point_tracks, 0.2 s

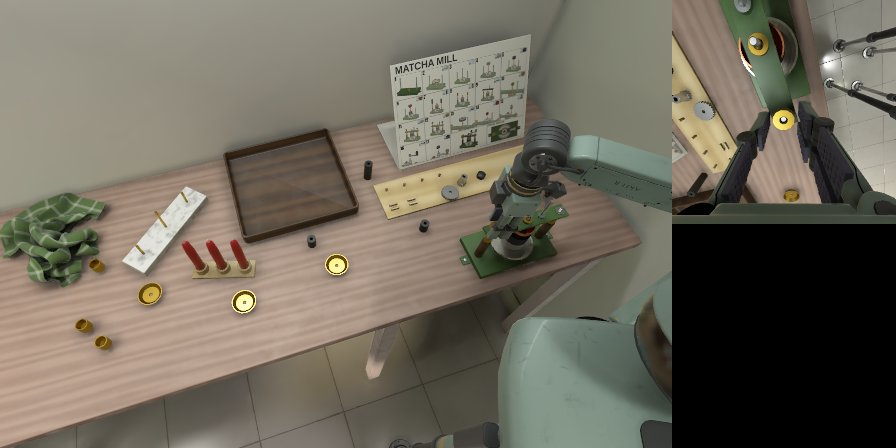R 346 0 898, 1 51 86, -1 86 -51, 32. Base. Camera 941, -1 -51 -86
0: (517.1, 190.6, 0.794)
1: (494.6, 212.4, 0.911)
2: (499.1, 233.5, 0.884)
base: (0.000, 0.000, 0.000)

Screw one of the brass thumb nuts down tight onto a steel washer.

0: (516.9, 191.0, 0.794)
1: (489.5, 213.6, 0.910)
2: (504.1, 232.8, 0.886)
